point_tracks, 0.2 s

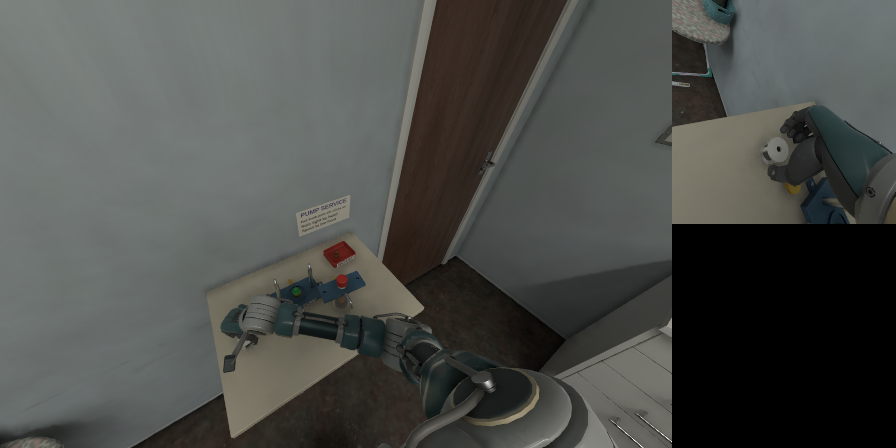R -268 327 650, -1 72 70, -94 -24 24, 56, tips 15 11 125, 21 82 126, 4 82 126, -13 83 122, -28 85 109. Base. Camera 1620, 0 -76 -65
0: (229.2, 318.5, 0.566)
1: (253.7, 340.8, 0.640)
2: (231.7, 331.2, 0.659)
3: (0.015, 0.011, 0.125)
4: (0.021, 0.082, 0.126)
5: (0.004, 0.082, 0.126)
6: (-0.013, 0.083, 0.122)
7: (-0.028, 0.085, 0.109)
base: (0.000, 0.000, 0.000)

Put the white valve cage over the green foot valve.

0: (230.1, 319.8, 0.570)
1: (254.4, 341.5, 0.645)
2: (232.4, 332.0, 0.663)
5: (0.004, 0.082, 0.125)
7: (-0.027, 0.085, 0.109)
